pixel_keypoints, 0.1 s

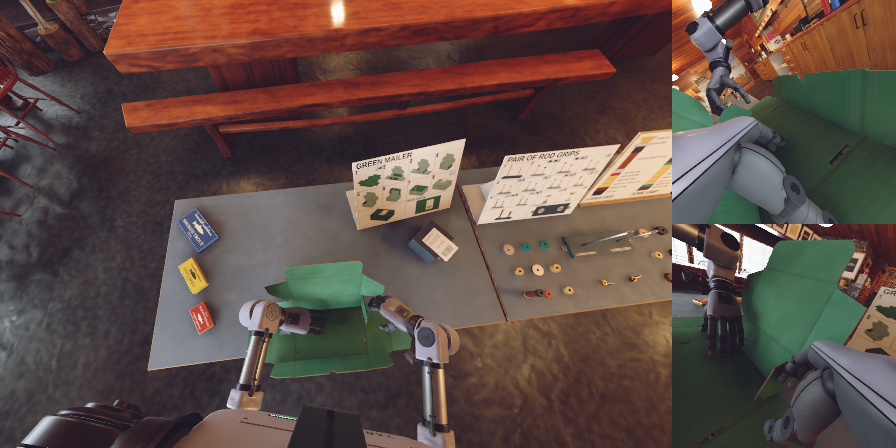R 136 318 760, -36 47 80, -58 -79 20, 49, tips 15 15 124, 23 78 126, 5 79 125, -14 79 122, -35 80 109. L -112 369 804, 11 44 89, -98 -8 16, 96, tips 46 29 112, 26 -105 125, 5 -108 125, -16 -106 122, -40 -102 103. Base. Head 8 68. Camera 1693, 0 -37 -93

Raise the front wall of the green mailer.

R552629502539652503526621505t500500500i500502499m500501500r500500500l500501500 L459651509453649506484656509t498496502i500499500m500514503r500500500l500499500 B500500500 E499500
